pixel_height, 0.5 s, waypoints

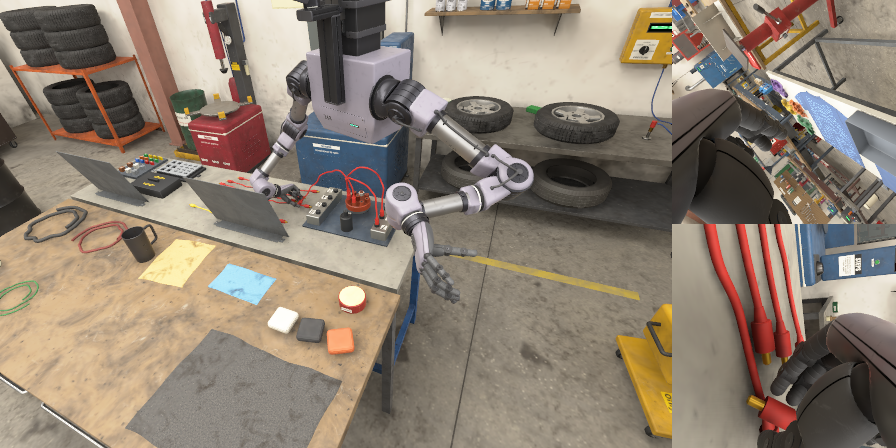R -268 991 1470, 68 73 -9, 16 -3 99, 30, tips 15 25 124, 22 69 126, 5 69 125, -11 40 66, -27 38 59. L 229 574 533, 85 18 -50, 53 -30 79, 96, tips 15 12 123, 26 -105 124, 5 -106 125, -16 -106 122, -40 -102 103. Base. Camera 1019, -5 61 79, 100 8 0

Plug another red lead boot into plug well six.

R298202028500500500488t500505500i499492499m500495500r500500500l500500500 L461273445
